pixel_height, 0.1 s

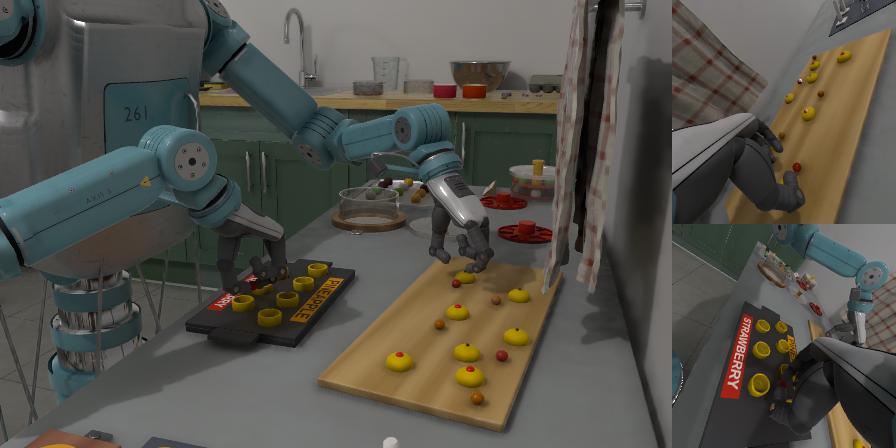R -107 306 750, 1 100 0, 74 0 67, 2, tips 18 33 107, 19 56 108, 6 44 71. L 175 307 836, 0 100 0, -57 0 82, 20, tips 17 -22 106, 17 -71 108, 6 -43 74. Base. Camera 346, 0 27 96, 100 1 0

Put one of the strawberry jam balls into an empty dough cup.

R246295031500495501499t500501500i500499500m500500500 L457269038500500500501t500500500i500500500m500500500
